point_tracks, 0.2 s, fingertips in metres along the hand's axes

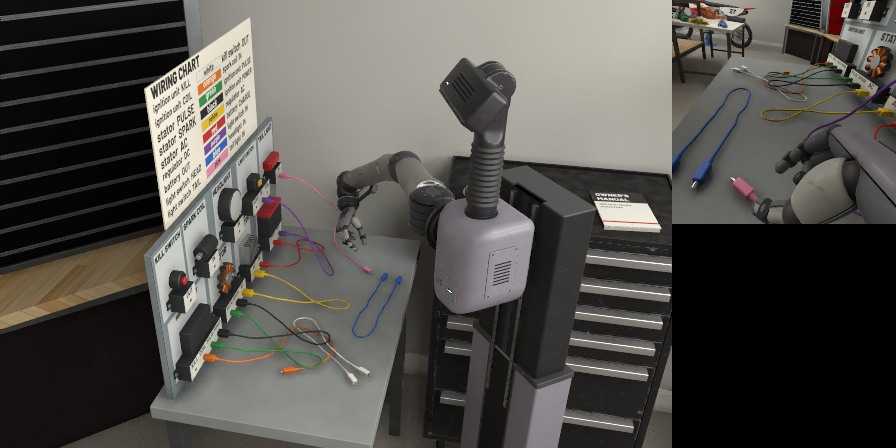R 67 60 2039, 49 87 3, -64 38 -67, 17, tips 12 18 105, 13 60 105, 6 37 63, -8 33 55. Base. Camera 1122, -1 -87 -49
0: (338.0, 207.7, 2.036)
1: (362.0, 241.2, 2.051)
2: (354.0, 246.3, 2.027)
3 thumb: (0.012, 0.018, 0.105)
4 index: (0.013, 0.060, 0.105)
5 middle: (0.006, 0.037, 0.063)
6 ring: (-0.008, 0.033, 0.055)
base: (0.000, 0.000, 0.000)

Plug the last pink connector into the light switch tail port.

0: (339.6, 214.8, 2.050)
1: (362.4, 249.4, 2.051)
2: (352.9, 253.8, 2.029)
4 index: (0.013, 0.061, 0.105)
